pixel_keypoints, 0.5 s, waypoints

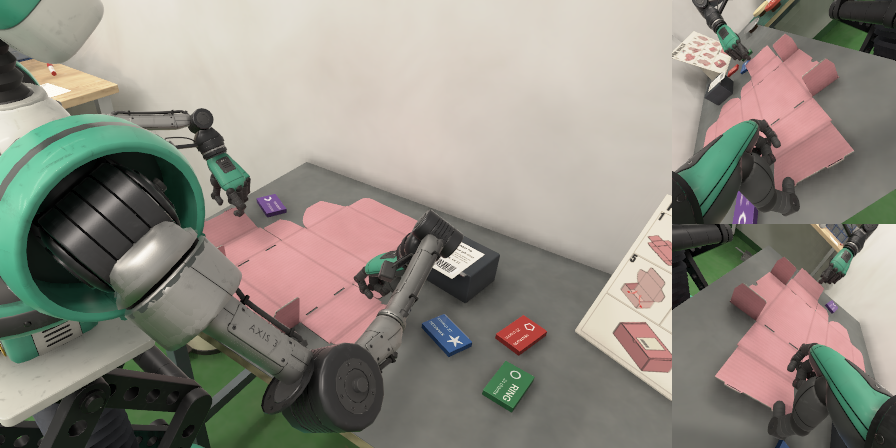R 89 156 960, 6 86 50, -71 -32 63, 29, tips 16 16 107, 16 78 107, 6 43 74, -10 40 66, -21 39 60. L -262 -32 1239, -6 80 60, -74 -44 51, 30, tips 15 -16 107, 16 -79 108, 6 -44 74, -10 -40 66, -22 -39 59. Base. Camera 1510, 0 -83 -56

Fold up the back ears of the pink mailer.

R558511559559590572541566569t500500500i500500500m500500501r500500499l500500499 L419407522419471513436478507t500500500i500499500m500500499r500500499l501500499 B500500500
